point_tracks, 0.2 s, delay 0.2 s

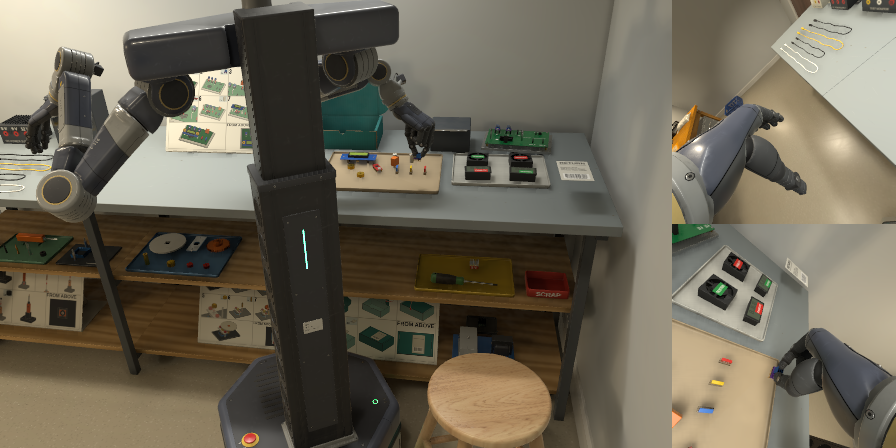R 224 -193 1601, 3 89 45, 91 17 -39, 0, tips 15 36 124, 16 56 125, 7 45 63, -10 42 56, -22 41 51. L -662 -185 1443, 6 86 50, 96 10 -27, 96, tips 15 12 123, 21 -106 124, 4 -106 125, -13 -107 122, -28 -104 102. Base. Camera 1545, -6 -87 -50
0: (419.8, 107.1, 1.547)
1: (414.8, 150.5, 1.605)
2: (422.0, 151.4, 1.597)
3: (0.015, 0.036, 0.124)
4: (0.016, 0.056, 0.125)
5: (0.007, 0.045, 0.063)
6: (-0.010, 0.042, 0.056)
7: (-0.022, 0.041, 0.051)
10: (46.8, 98.4, 1.383)
11: (81.7, 147.9, 1.428)
12: (41.8, 145.0, 1.459)
13: (0.015, 0.012, 0.123)
14: (0.021, -0.106, 0.124)
15: (0.004, -0.106, 0.125)
16: (-0.013, -0.107, 0.122)
17: (-0.028, -0.104, 0.102)
base: (0.000, 0.000, 0.000)

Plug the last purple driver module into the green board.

0: (449.6, 98.4, 1.598)
1: (444.8, 141.5, 1.650)
2: (452.1, 141.1, 1.649)
3: (0.017, 0.052, 0.118)
4: (0.019, 0.041, 0.119)
6: (-0.011, 0.042, 0.057)
7: (-0.021, 0.041, 0.051)
10: (47.0, 98.3, 1.383)
11: (81.8, 147.8, 1.427)
12: (41.9, 144.9, 1.459)
